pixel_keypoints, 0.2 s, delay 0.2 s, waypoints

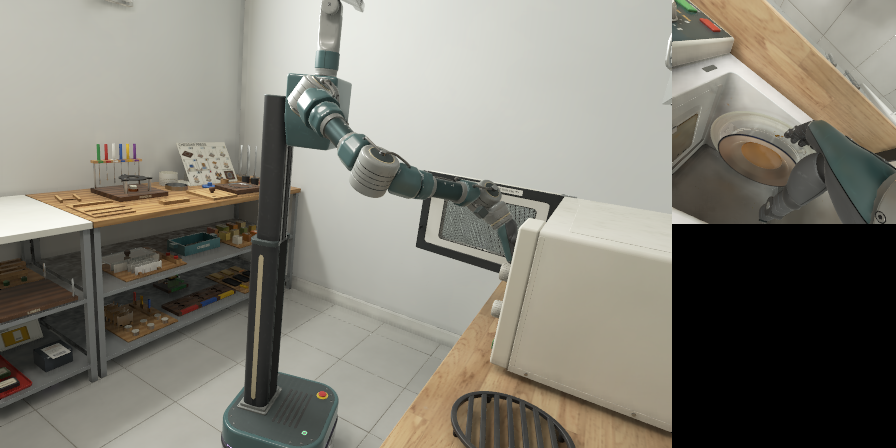R 518 88 1020, 83 30 -48, -17 94 30, 96, tips 15 -12 123, 21 106 124, 4 106 126, -13 107 122, -27 103 103. Base. Camera 1368, 10 -96 -26

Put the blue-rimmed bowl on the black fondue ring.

R677539483736533482719597484t500500501i500499501m500500500r500500500l500501500 B500500500
